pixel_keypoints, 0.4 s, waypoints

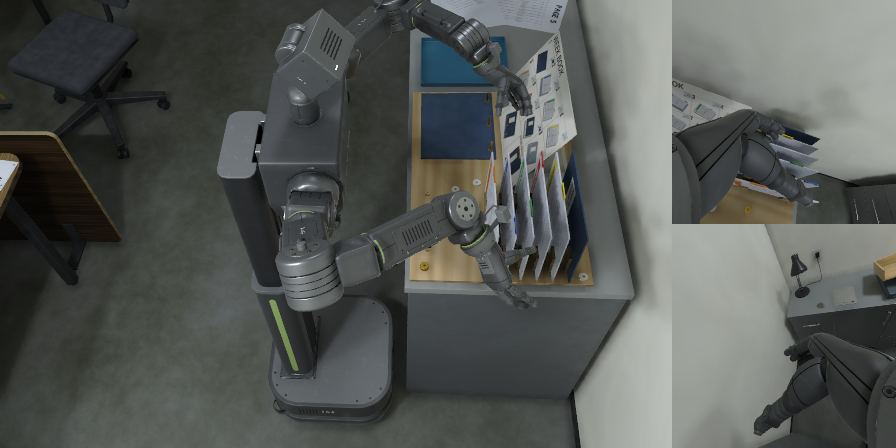R 360 97 1203, 88 14 46, -7 98 -17, 81, tips 13 -10 103, 18 89 104, 3 90 105, -11 90 102, -24 88 86. L 420 -266 1539, 12 99 0, -89 11 -44, 79, tips 13 7 104, 18 -84 105, 3 -85 105, -11 -86 102, -24 -85 87. Base. Camera 1624, -8 -56 -82

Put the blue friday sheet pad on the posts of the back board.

R643566500693536500692617500 L681319497678397514700390496t500480500i500520500m500520500r500520500l500517504 B500500500
